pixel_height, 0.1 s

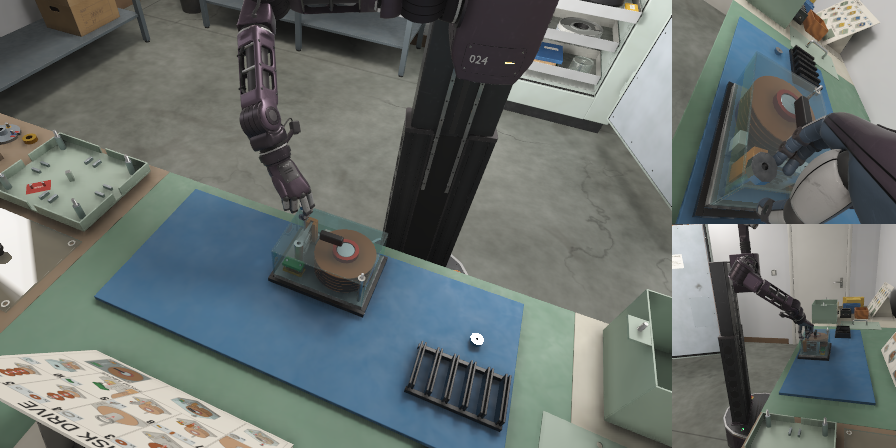R -49 670 646, 1 100 1, 65 1 -76, 30, tips 13 19 104, 20 62 106, 5 61 105, -9 34 55, -18 33 50. Base. Camera 799, 4 74 67, 100 -5 0

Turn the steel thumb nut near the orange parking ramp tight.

R308207129500500500499t499499500i500499500m499499500r500500500l500500499 B500500500
